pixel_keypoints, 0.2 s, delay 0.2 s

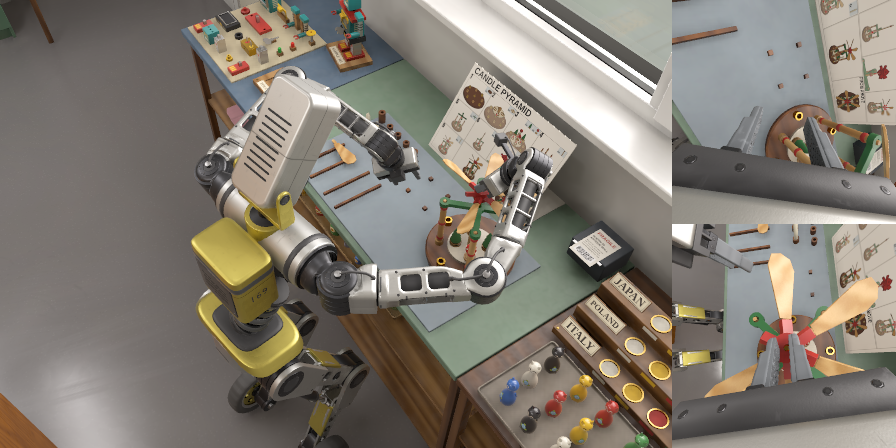R 364 -95 1622, -33 17 93, 77 -52 37, 13. L 188 -124 1753, 37 30 88, 92 -23 -31, 52. Base. Camera 1508, -4 -62 -78

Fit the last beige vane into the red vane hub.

R673426502640448501649438501 L542387547560406552536417544 B500500500
